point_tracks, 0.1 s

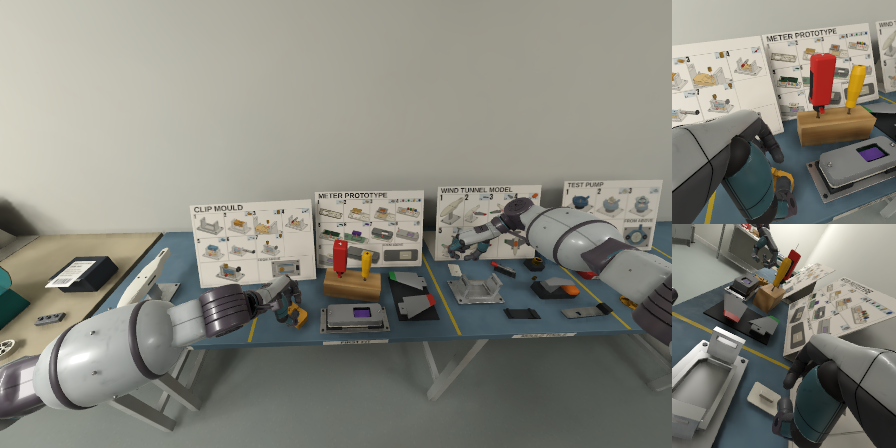R 483 134 869, -9 78 62, -99 -15 6, 5, tips 24 40 133, 26 76 135, 8 54 93. L -112 250 659, 43 71 56, 4 61 -79, 12, tips 24 -35 133, 26 -81 136, 9 -54 93. Base. Camera 688, 0 -79 -61
0: (474.0, 234.4, 0.795)
1: (462.8, 258.2, 0.868)
2: (456.2, 257.1, 0.870)
3: (0.024, 0.040, 0.133)
4: (0.026, 0.076, 0.135)
5: (0.008, 0.054, 0.093)
10: (273.1, 285.6, 0.591)
11: (296.3, 313.0, 0.646)
12: (297.4, 303.2, 0.671)
13: (0.024, -0.035, 0.133)
14: (0.026, -0.081, 0.136)
15: (0.009, -0.054, 0.093)
base: (0.000, 0.000, 0.000)

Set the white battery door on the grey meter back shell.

0: (473.5, 236.0, 0.799)
1: (462.6, 259.5, 0.872)
2: (455.9, 258.4, 0.874)
4: (0.026, 0.077, 0.135)
10: (272.9, 285.8, 0.591)
11: (296.2, 313.3, 0.646)
12: (297.3, 303.4, 0.671)
13: (0.024, -0.036, 0.133)
14: (0.026, -0.081, 0.135)
15: (0.008, -0.054, 0.093)
